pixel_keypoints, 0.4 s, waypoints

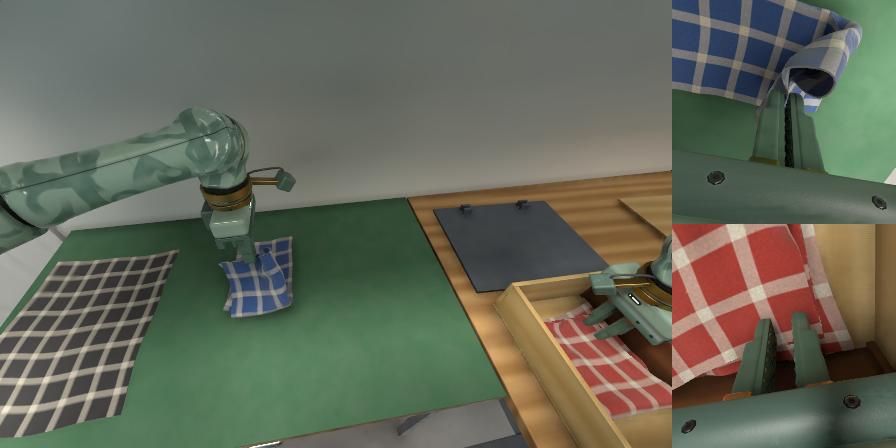R 470 184 474, 1 70 72, -14 -71 69, 14. L -155 55 475, 1 76 65, 16 64 -75, 2. Base. Head -10 46. Camera 492, 0 -70 -72

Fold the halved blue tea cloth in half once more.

R816602505768669500750637508 L403458598418542579418532570
